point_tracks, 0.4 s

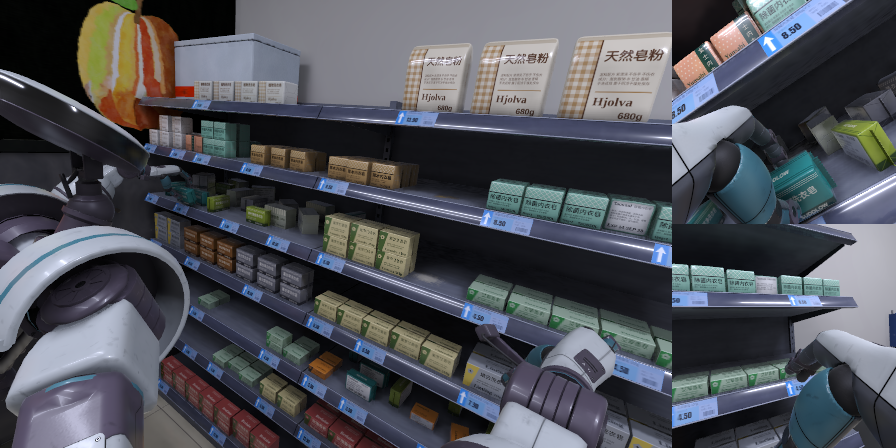R 357 230 574, 15 43 89, 90 -43 6, 119, tips 21 -14 152, 30 130 154, 6 130 154. L -662 -141 1478, 26 68 68, -51 70 -50, 35, tips 22 -31 153, 30 -86 154, 6 -87 154. Base. Camera 1501, 10 -96 -26
0: (581.4, 352.7, 0.467)
1: (510.4, 377.7, 0.570)
2: (581.5, 340.3, 0.578)
3: (0.021, -0.014, 0.152)
4: (0.030, 0.130, 0.154)
5: (0.006, 0.130, 0.154)
10: (166.2, 168.8, 1.396)
11: (178.1, 194.7, 1.464)
12: (187.4, 186.5, 1.491)
13: (0.022, -0.031, 0.153)
14: (0.030, -0.086, 0.154)
15: (0.006, -0.087, 0.154)
base: (0.000, 0.000, 0.000)

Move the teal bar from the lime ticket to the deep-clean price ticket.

0: (581.8, 353.2, 0.467)
1: (510.6, 378.1, 0.570)
2: (581.8, 340.7, 0.578)
5: (0.006, 0.130, 0.155)
10: (170.6, 171.5, 1.425)
11: (182.9, 195.9, 1.496)
12: (189.5, 190.1, 1.516)
13: (0.024, -0.055, 0.147)
14: (0.030, -0.072, 0.151)
15: (0.006, -0.080, 0.152)
